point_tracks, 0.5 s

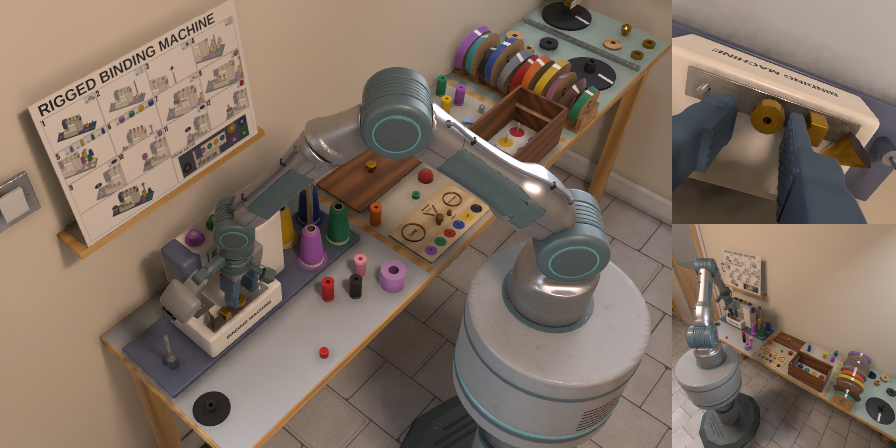R -209 152 1511, -12 61 78, -62 57 -54, 35. Base. Camera 1341, 0 -68 -74
0: (233.1, 263.8, 1.417)
1: (241.9, 288.9, 1.526)
2: (223.1, 306.0, 1.496)
base: (0.000, 0.000, 0.000)

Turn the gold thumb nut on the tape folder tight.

0: (244.5, 260.5, 1.398)
1: (243.4, 283.7, 1.508)
2: (241.2, 305.8, 1.475)
